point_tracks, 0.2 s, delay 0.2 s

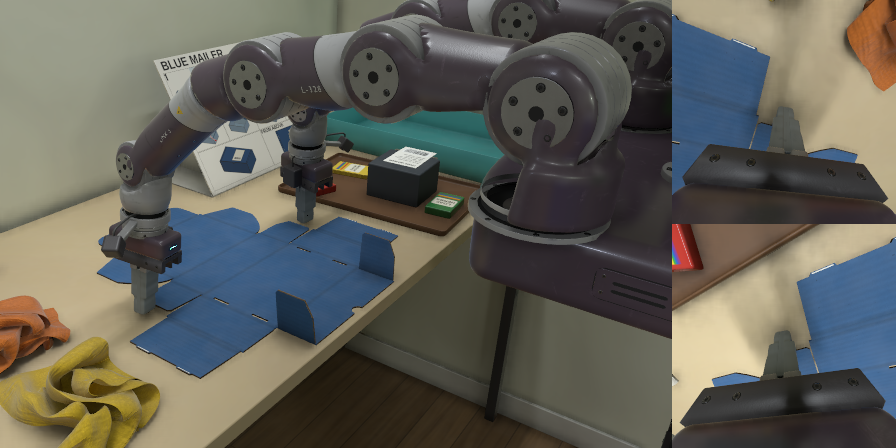R -60 -18 1344, -4 86 50, 71 38 -59, 0. L -288 119 1037, -12 91 39, -91 -26 34, 0. Base. Camera 586, 4 -90 -43
0: (305.7, 157.8, 1.284)
1: (300.8, 211.8, 1.350)
2: (307.8, 215.7, 1.338)
10: (144.4, 229.3, 0.990)
11: (138.4, 299.9, 1.040)
12: (149.2, 303.8, 1.033)
base: (0.000, 0.000, 0.000)

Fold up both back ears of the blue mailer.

0: (302.0, 160.2, 1.275)
1: (296.6, 214.7, 1.341)
2: (303.7, 218.5, 1.329)
10: (150.3, 227.6, 0.999)
11: (144.7, 297.1, 1.051)
12: (155.5, 301.0, 1.044)
